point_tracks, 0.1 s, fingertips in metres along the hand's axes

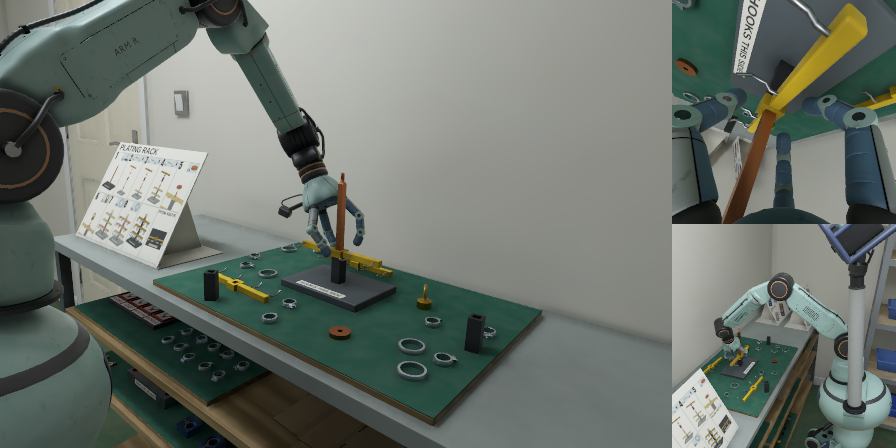R 14 45 930, 37 92 -11, 64 -17 75, 58, tips 0 -51 146, 26 15 146, -27 15 146. Base. Camera 356, 4 -97 -23
0: (320.2, 191.7, 0.944)
1: (329.3, 248.4, 0.901)
2: (353.0, 240.7, 0.960)
3 thumb: (0.000, -0.051, 0.146)
4 index: (0.026, 0.015, 0.146)
5 middle: (-0.027, 0.015, 0.146)
base: (0.000, 0.000, 0.000)

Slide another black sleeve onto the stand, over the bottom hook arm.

0: (315.4, 178.5, 0.949)
1: (323.1, 234.6, 0.903)
2: (349.1, 227.3, 0.967)
3 thumb: (0.000, -0.044, 0.147)
4 index: (0.034, 0.019, 0.147)
5 middle: (-0.033, 0.020, 0.146)
